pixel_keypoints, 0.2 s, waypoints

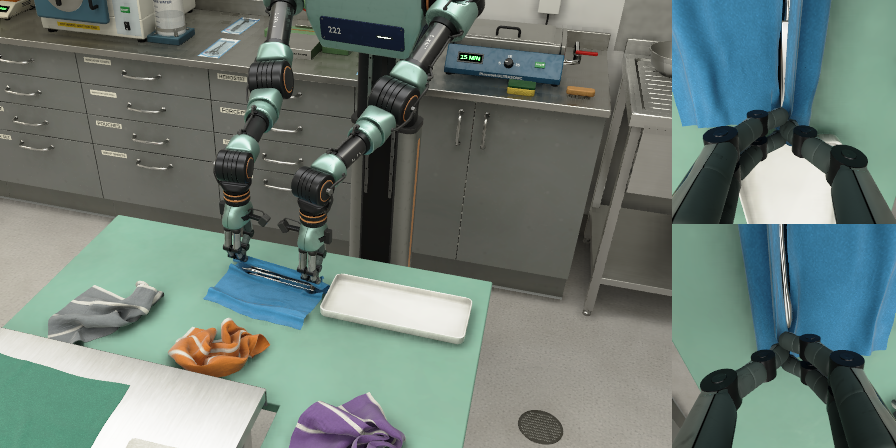R -223 70 1676, -1 84 55, -42 50 -76, 0, tips 0 -4 146, 12 4 147, -12 4 147. L -50 116 1610, -1 84 55, 42 -49 76, 0, tips 0 5 146, 12 -4 147, -12 -5 147. Base. Camera 1884, 1 -84 -55

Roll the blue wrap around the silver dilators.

R402480500t500527483i500479489m500479489 L477510500t500472482i500522488m500521488 B500500500
